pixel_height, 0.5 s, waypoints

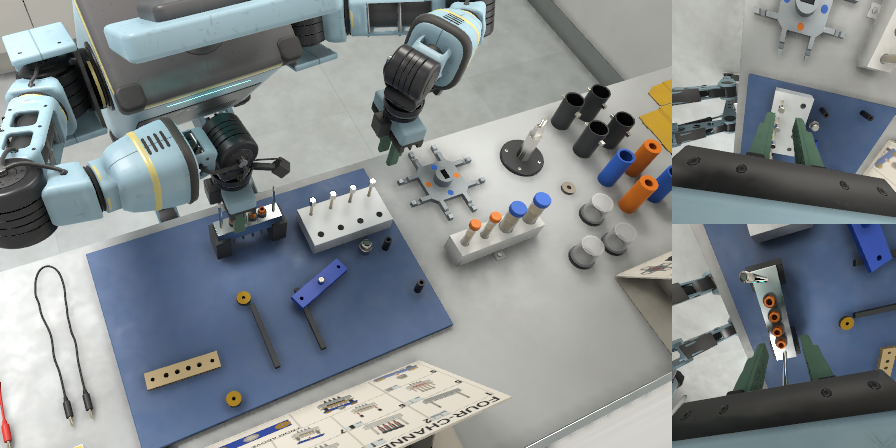R -82 945 591, 0 100 0, 42 0 -91, 43. L 200 885 715, 0 100 0, 42 0 -91, 24. Base. Camera 1066, 10 85 52, 99 -11 0

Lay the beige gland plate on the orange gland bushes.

R257253126500501499500 L387152181500500500500 B501501500
